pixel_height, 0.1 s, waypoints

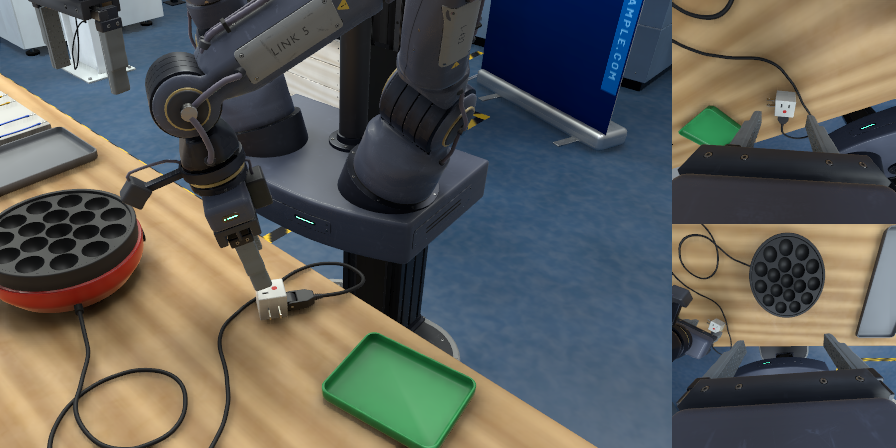R -290 282 714, 0 100 0, -78 0 63, 110. L -92 468 589, 25 97 6, -25 1 97, 62. Camera 552, 0 58 82, 100 -1 0

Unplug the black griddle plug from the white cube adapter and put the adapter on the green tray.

R088068271500500500500 L253260081500501500500
